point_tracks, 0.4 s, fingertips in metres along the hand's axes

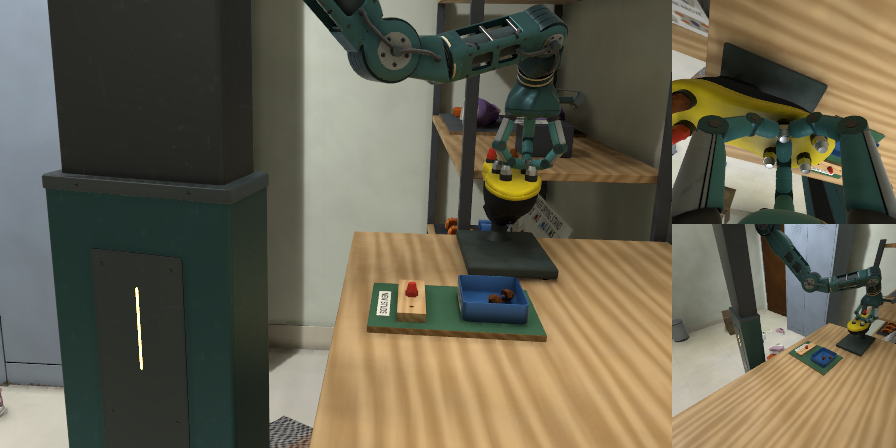R 332 -94 1231, -2 97 25, -22 24 -94, 12, tips 0 -15 135, 13 7 136, -12 7 136. Base. Camera 1207, 1 -97 -25
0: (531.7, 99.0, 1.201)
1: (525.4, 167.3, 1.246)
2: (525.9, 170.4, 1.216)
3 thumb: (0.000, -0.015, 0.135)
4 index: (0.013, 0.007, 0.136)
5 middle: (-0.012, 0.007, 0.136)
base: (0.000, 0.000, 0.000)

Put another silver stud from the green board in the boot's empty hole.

0: (532.6, 93.5, 1.198)
1: (526.0, 161.8, 1.246)
2: (527.1, 165.4, 1.211)
3 thumb: (0.000, -0.018, 0.135)
4 index: (0.015, 0.009, 0.136)
5 middle: (-0.015, 0.009, 0.136)
